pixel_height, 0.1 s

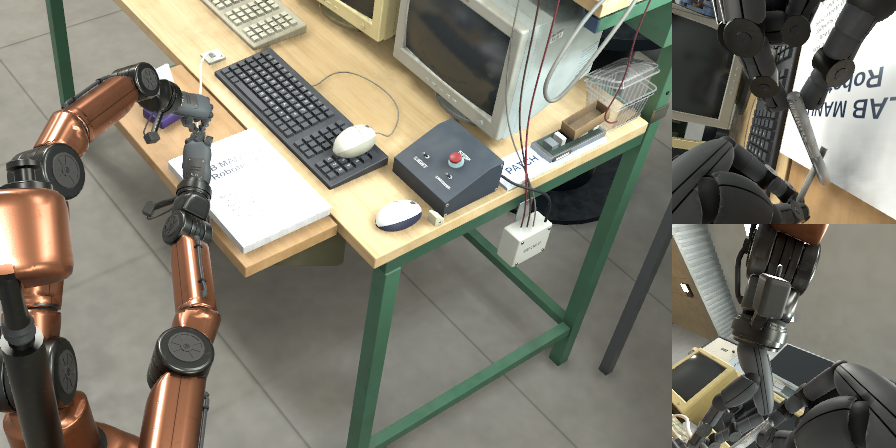R -168 1307 1502, 5 36 93, 2 -93 36, 0, tips 13 30 105, 13 48 106, 5 36 60, -8 34 54. L -176 1346 1591, 1 93 36, -97 10 -24, 0, tips 12 -33 105, 14 -42 105, 5 -38 53, -8 -36 47. Camera 1399, 5 71 70, 100 -8 0

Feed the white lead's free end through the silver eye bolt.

R196142093501499499500t500501500i500499500m500500501r500500500 L198129053500500500500t502482493i503518492m500500500r500501501
